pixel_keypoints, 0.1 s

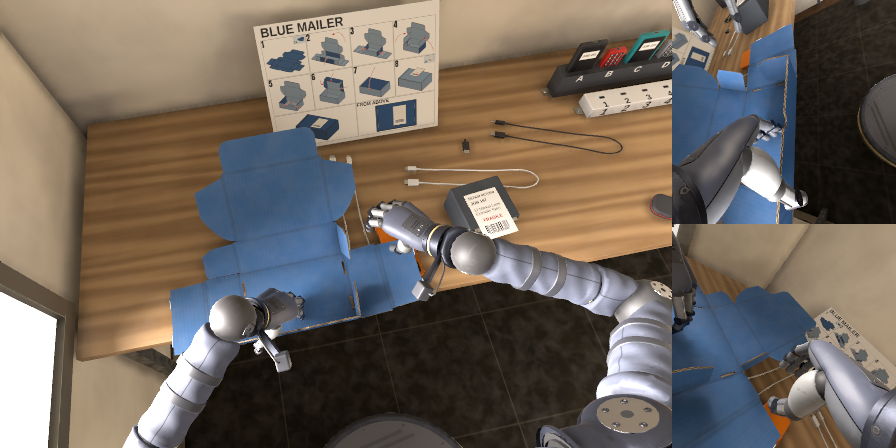R 96 27 949, -24 21 95, -72 -69 -3, 47, tips 15 16 125, 21 78 125, 4 78 125, -13 78 122, -28 80 109. L -115 218 950, -17 58 80, -68 51 -52, 96, tips 16 7 123, 21 -106 124, 4 -106 125, -12 -107 122, -28 -103 103. Base. Camera 1777, -1 -45 -89

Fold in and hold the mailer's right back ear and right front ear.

R569483520559530511530501509t500500500i500500501m500499500r500500500l500500500 L449623514420691507462639511t499500500i500500500m502503502r500500500l500499500 B500500500
